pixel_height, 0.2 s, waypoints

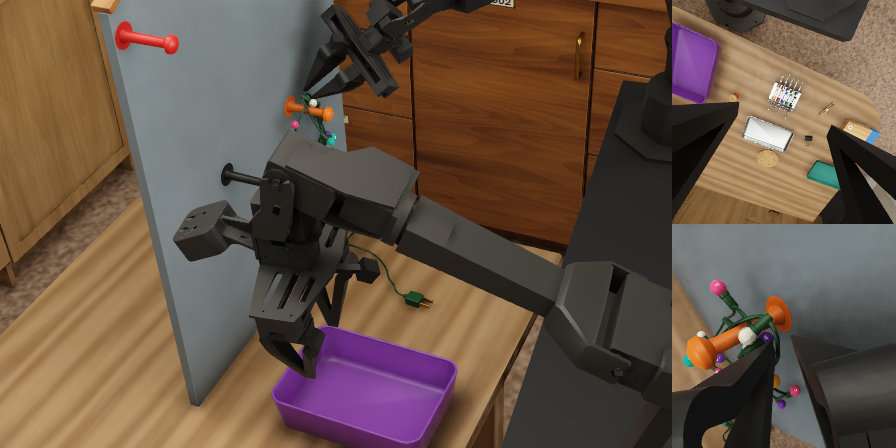R -101 862 1411, -78 63 -7, -50 -54 68, 14. L -76 722 742, 2 100 2, -31 3 -95, 66. Camera 1177, -5 62 78, 100 8 0

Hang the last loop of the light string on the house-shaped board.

R314091312500500499499
